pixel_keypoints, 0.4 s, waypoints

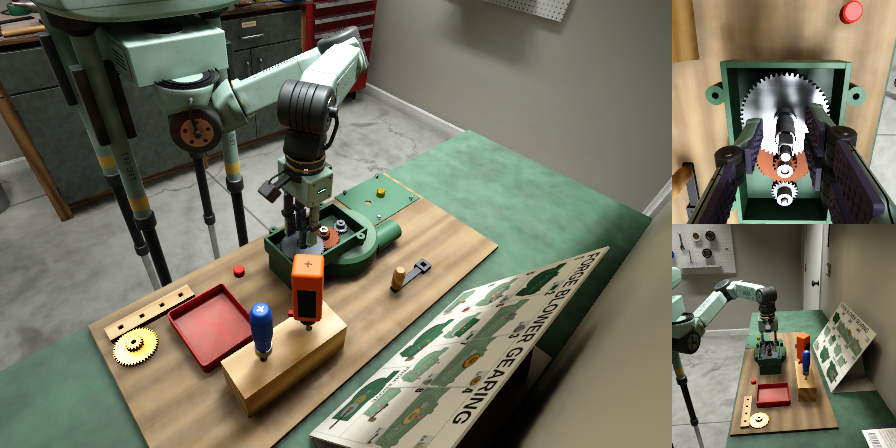R -61 13 708, -8 73 67, -67 -54 51, 35. Camera 623, 8 -73 -68

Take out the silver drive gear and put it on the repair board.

R468431500470513513464504488
